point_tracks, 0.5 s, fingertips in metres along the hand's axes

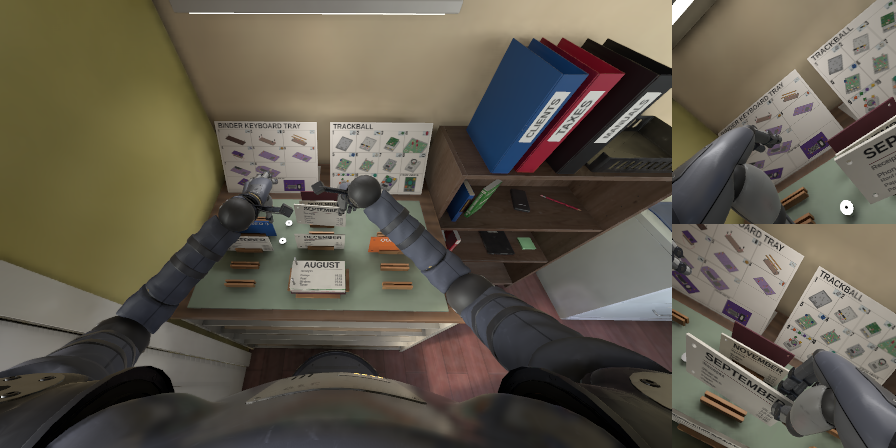R 15 -44 710, -18 58 79, 2 -80 59, 0, tips 16 38 124, 21 53 125, 4 52 125, -13 48 122, -27 50 109. L -199 -75 701, 0 24 97, -1 97 -24, 96, tips 15 19 119, 21 -111 122, 4 -113 121, -13 -114 118, -28 -111 97. Base. Head 0 54. Camera 716, 0 -58 -81
0: (348.3, 181.6, 0.615)
1: (339.8, 211.7, 0.704)
2: (339.8, 206.8, 0.716)
3 thumb: (0.016, 0.038, 0.124)
4 index: (0.021, 0.053, 0.125)
5 middle: (0.004, 0.052, 0.125)
6 ring: (-0.013, 0.048, 0.122)
7 little: (-0.027, 0.050, 0.109)
10: (258.8, 183.3, 0.585)
11: (270.1, 216.8, 0.688)
12: (272.9, 181.7, 0.715)
13 thumb: (0.015, 0.019, 0.119)
14 index: (0.021, -0.111, 0.122)
15 middle: (0.004, -0.113, 0.121)
16 ring: (-0.013, -0.114, 0.118)
17 little: (-0.028, -0.111, 0.097)
base: (0.000, 0.000, 0.000)
head: (0.001, 0.949)

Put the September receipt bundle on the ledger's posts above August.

0: (362.7, 155.2, 0.616)
1: (353.2, 195.0, 0.677)
2: (352.9, 191.9, 0.693)
3 thumb: (0.016, 0.050, 0.119)
4 index: (0.020, 0.045, 0.122)
5 middle: (0.005, 0.047, 0.123)
10: (289.4, 206.5, 0.537)
11: (298.1, 224.4, 0.663)
12: (298.0, 184.7, 0.649)
13 thumb: (0.015, 0.019, 0.120)
14 index: (0.021, -0.115, 0.120)
16 ring: (-0.013, -0.114, 0.117)
